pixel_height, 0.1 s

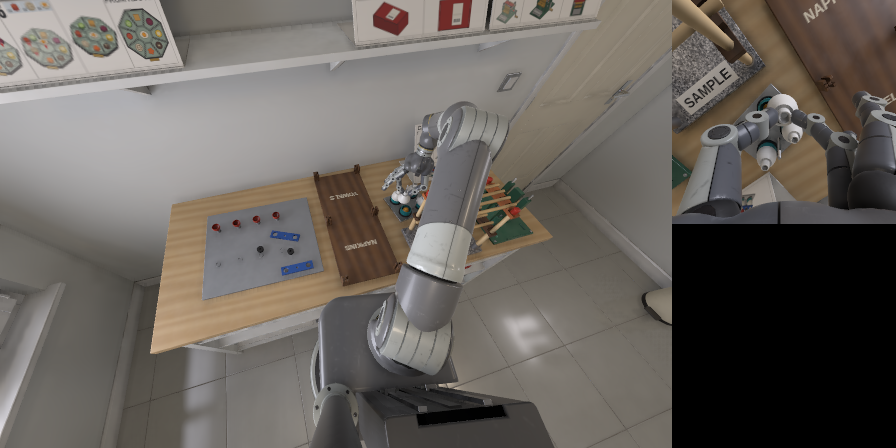R 310 743 653, -14 96 -22, -92 -4 40, 14, tips 0 -19 175, 30 95 176, 0 18 177, -30 98 175. Base. Head -5 57. Camera 923, 0 84 54, 100 0 0

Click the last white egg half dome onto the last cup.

R413189176500500499486t500513495i500501500m500480491r500500500 B500500500 E500500
